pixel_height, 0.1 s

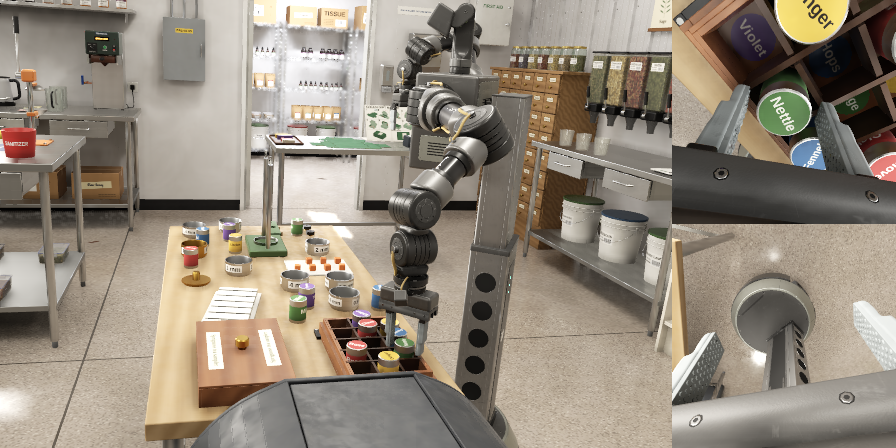R 274 242 2343, 0 100 0, 79 0 62, 110. L 174 563 1153, 0 100 0, -85 0 53, 56. Base. Camera 625, 2 26 96, 100 -6 0

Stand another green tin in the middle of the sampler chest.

R404125383 L404340069500500500504 B500500500
